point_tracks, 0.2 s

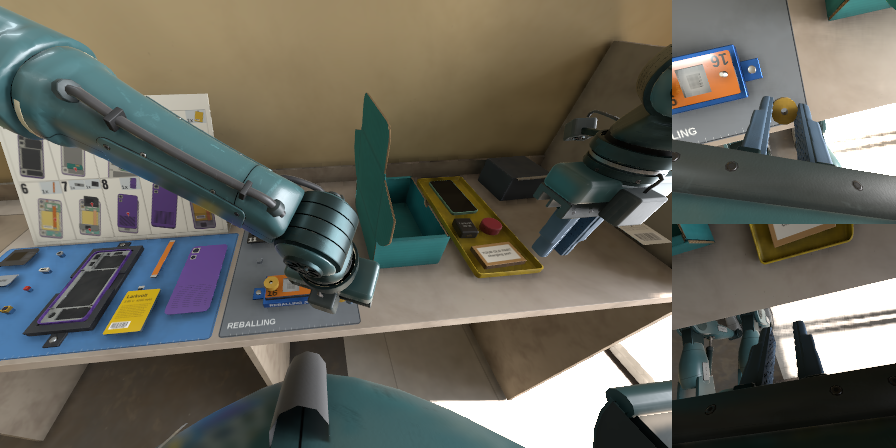R 306 30 346, 1 74 67, 100 -7 7, 20. L 7 112 399, 11 50 86, 94 22 -25, 23. Base. Head -6 42. Camera 1211, 0 -74 -67
0: (617.0, 168.6, 0.266)
1: (539.0, 245.6, 0.345)
2: (565.4, 243.5, 0.347)
10: (329.5, 266.6, 0.296)
11: (352.0, 295.9, 0.394)
12: (326.7, 288.3, 0.404)
base: (0.000, 0.000, 0.000)
head: (-0.100, 0.740)

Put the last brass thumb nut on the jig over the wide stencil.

0: (617.1, 168.6, 0.266)
1: (539.1, 245.6, 0.345)
2: (565.5, 243.4, 0.347)
10: (300.4, 249.6, 0.311)
11: (325.6, 281.2, 0.410)
12: (307.8, 275.9, 0.418)
head: (-0.102, 0.739)
